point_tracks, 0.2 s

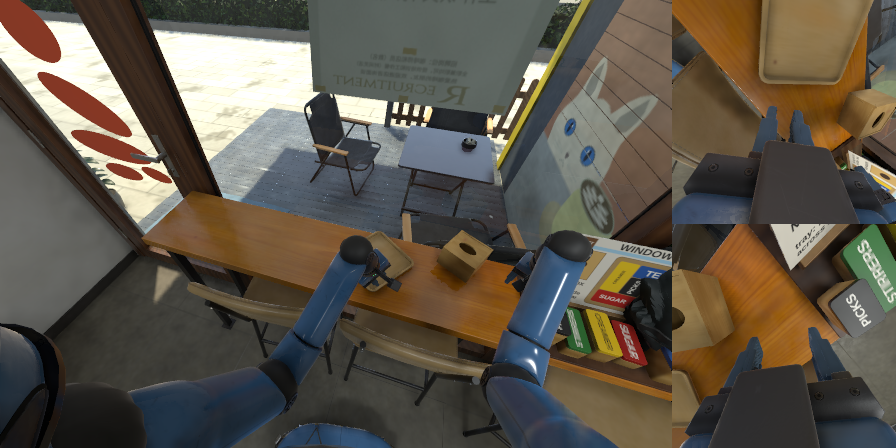R 527 179 736, 15 57 80, 65 56 -52, 62. L 126 160 775, 36 44 82, 75 -66 2, 20. Base. Camera 1741, 0 -68 -73
0: (542.5, 267.6, 0.640)
1: (507.3, 276.5, 0.758)
2: (536.9, 296.5, 0.715)
10: (367.2, 264.6, 0.676)
11: (382.6, 272.5, 0.775)
12: (372.5, 281.4, 0.774)
base: (0.000, 0.000, 0.000)

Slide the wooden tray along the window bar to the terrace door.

0: (542.6, 267.8, 0.639)
1: (507.4, 276.6, 0.757)
2: (537.0, 296.6, 0.714)
10: (367.2, 264.7, 0.675)
11: (382.5, 272.6, 0.775)
12: (372.5, 281.6, 0.774)
base: (0.024, 0.043, 0.004)
